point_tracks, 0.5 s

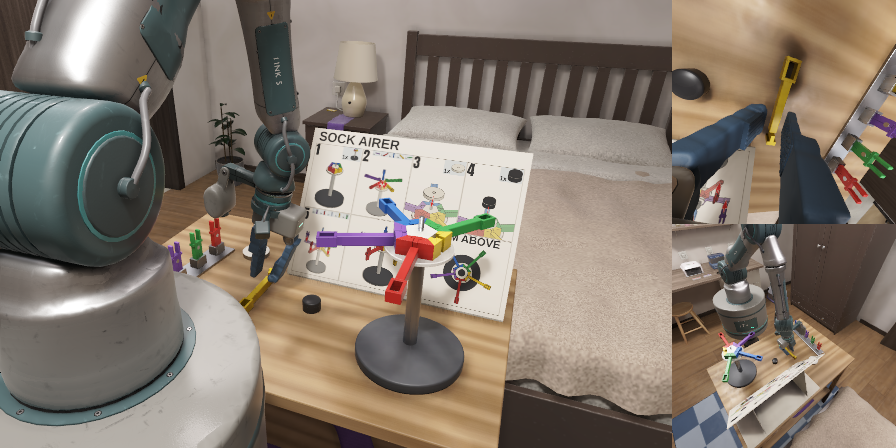R -142 85 936, -22 84 50, -91 -36 21, 23. Camera 543, 1 -90 -44
0: (268.7, 213.7, 0.876)
1: (268.9, 272.6, 0.931)
2: (248.7, 263.9, 0.940)

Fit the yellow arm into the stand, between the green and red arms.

0: (267.8, 228.1, 0.895)
1: (268.5, 284.8, 0.951)
2: (248.7, 276.2, 0.960)
